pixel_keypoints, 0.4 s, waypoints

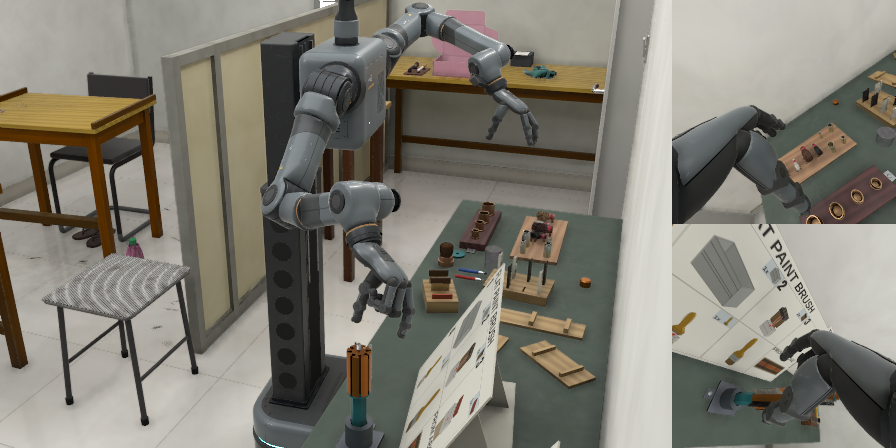R 75 171 1282, -24 97 4, 77 21 -60, 49, tips 17 1 124, 27 90 125, 6 44 75, -13 40 67. L 490 -242 2066, -6 96 26, -89 -17 42, 96, tips 17 13 122, 29 -106 123, 6 -107 125, -18 -107 121. Base. Camera 885, -1 -92 -39

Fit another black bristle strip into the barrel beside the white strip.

R576532546550622539571632552t500515500i498482500m500500500r500500500 L677306500 B500500500
